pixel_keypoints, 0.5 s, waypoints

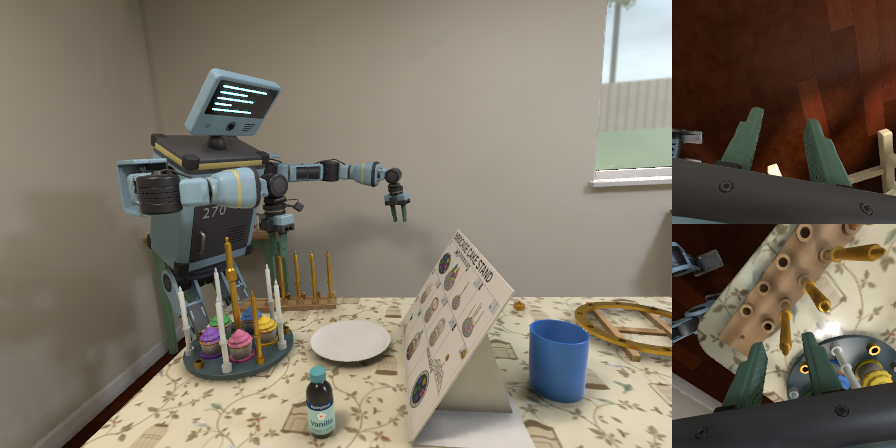R -176 89 1099, 6 98 20, 76 8 -65, 34. L 303 -23 1690, 18 96 21, 77 -1 -64, 40. Base. Camera 470, -6 -98 -19

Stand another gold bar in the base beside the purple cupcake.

R440498506438553506449556505 L559454500 B500500500
